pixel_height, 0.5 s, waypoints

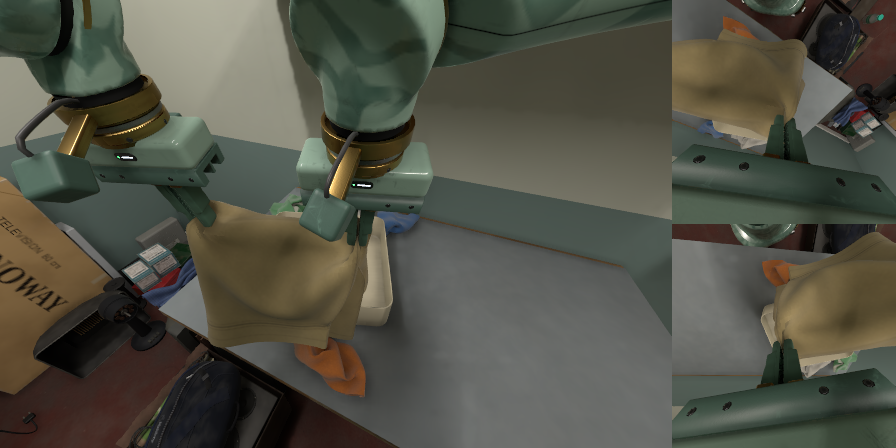R 27 194 210, 3 98 21, -99 0 12, 3. L -175 179 231, 3 98 21, -99 1 11, 4. Base. Head 0 40. Camera 556, 0 64 77, 100 0 0

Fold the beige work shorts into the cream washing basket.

R358263332489500502499 L202243348489500501497 B500500500
